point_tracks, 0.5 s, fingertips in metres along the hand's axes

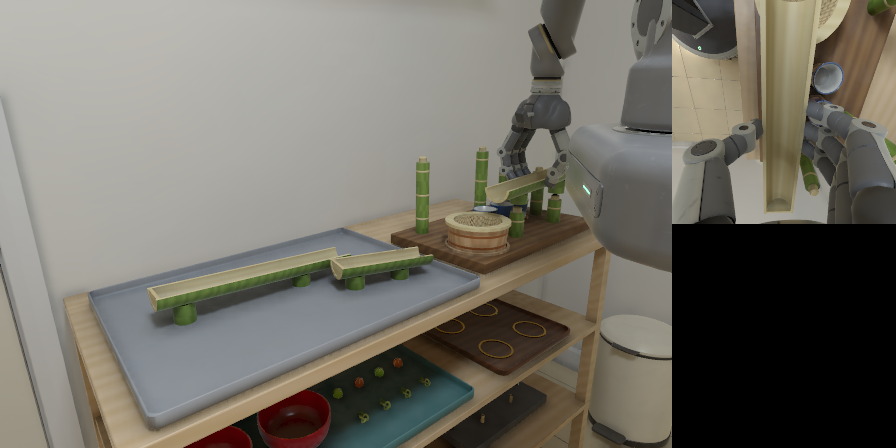R 443 -109 1004, 2 95 33, -61 -25 75, 49, tips 0 -38 176, 30 35 178, 0 35 178, -30 34 178. Base. Camera 355, -4 -96 -29
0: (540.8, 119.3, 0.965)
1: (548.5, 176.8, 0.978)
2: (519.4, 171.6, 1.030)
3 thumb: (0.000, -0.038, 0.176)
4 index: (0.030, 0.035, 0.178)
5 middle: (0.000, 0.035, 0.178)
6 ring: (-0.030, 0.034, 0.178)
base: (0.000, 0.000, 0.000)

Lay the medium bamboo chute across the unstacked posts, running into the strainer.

0: (539.1, 121.8, 0.966)
1: (544.4, 178.4, 0.985)
2: (521.6, 174.4, 1.026)
3 thumb: (0.000, -0.024, 0.173)
4 index: (0.030, 0.027, 0.176)
5 middle: (0.000, 0.027, 0.177)
6 ring: (-0.030, 0.027, 0.177)
